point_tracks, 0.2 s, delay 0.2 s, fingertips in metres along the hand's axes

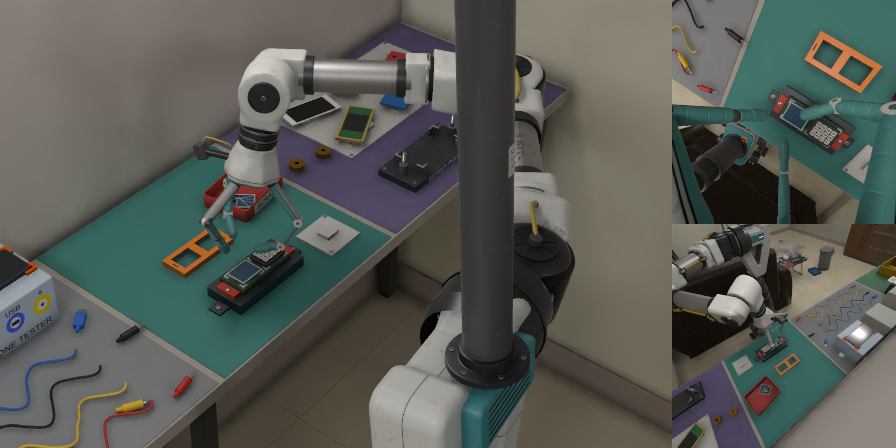R -158 54 1771, -19 86 46, 60 -27 75, 47, tips 0 -30 168, 26 15 168, -26 15 168. Camera 1248, 2 -77 -63
0: (247.2, 190.5, 1.715)
1: (220.8, 263.5, 1.745)
2: (249.2, 251.0, 1.796)
3 thumb: (0.000, -0.030, 0.168)
4 index: (0.026, 0.015, 0.168)
5 middle: (-0.026, 0.015, 0.168)

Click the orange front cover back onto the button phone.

0: (246.9, 189.2, 1.713)
1: (219.6, 262.7, 1.742)
2: (250.0, 249.4, 1.796)
3 thumb: (0.000, -0.035, 0.174)
4 index: (0.031, 0.017, 0.174)
5 middle: (-0.030, 0.017, 0.174)
